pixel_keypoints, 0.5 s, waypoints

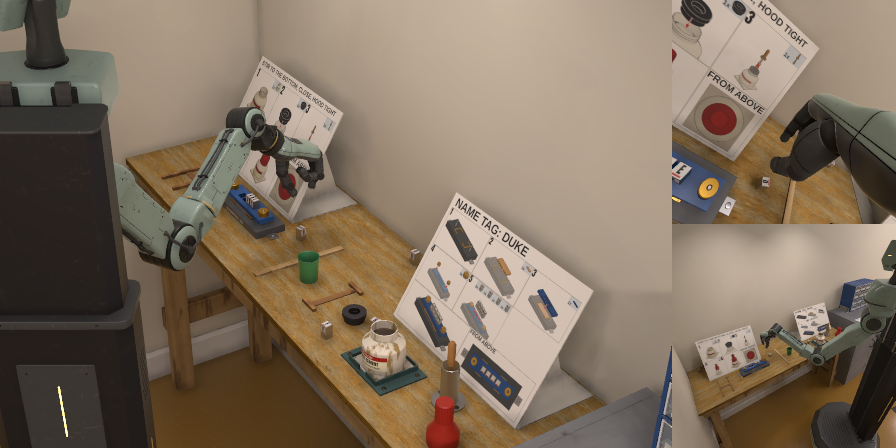R -80 -90 2549, 11 81 57, 84 -38 38, 17, tips 19 30 149, 20 82 150, 8 52 89, -13 48 79. Base. Camera 1366, 0 -86 -52

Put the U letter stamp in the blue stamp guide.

R526418470530484473540475472t500500500i500500500m500500500r500500499
